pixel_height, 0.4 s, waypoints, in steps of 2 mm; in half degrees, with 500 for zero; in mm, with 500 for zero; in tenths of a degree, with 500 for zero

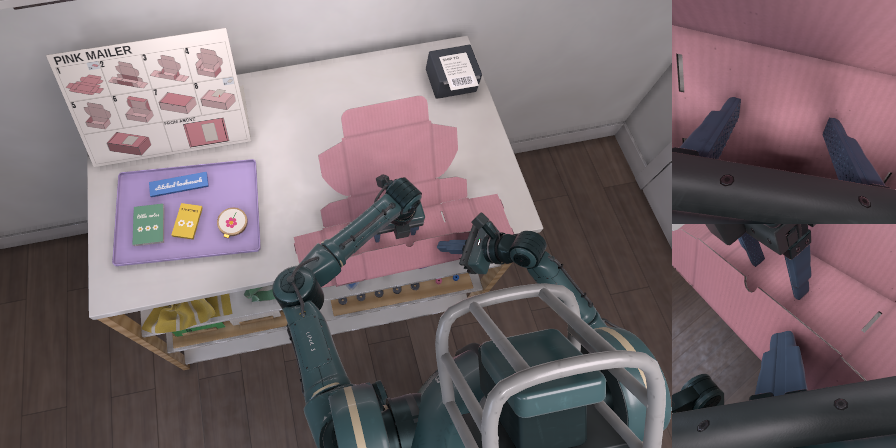R 234 1183 472, -70 65 29, 39 1 92, 0. L 123 1217 520, 0 100 1, 98 0 20, 80. Base. Camera 2032, -2 91 41, 100 2 0

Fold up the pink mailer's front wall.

R451254425501501500501 L393236401499501500501 B500500500
